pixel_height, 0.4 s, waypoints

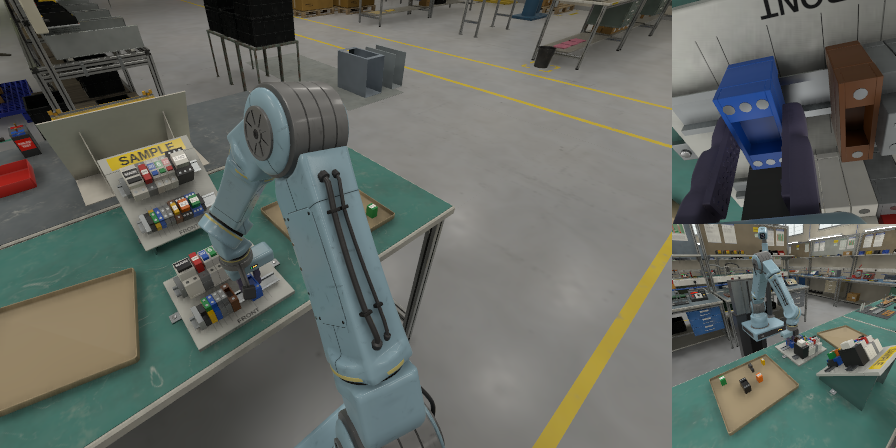R -213 609 477, 0 100 1, -77 1 -64, 27. Base. Camera 653, 0 66 75, 100 0 0

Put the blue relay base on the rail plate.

R244285043499501500510 B500500500
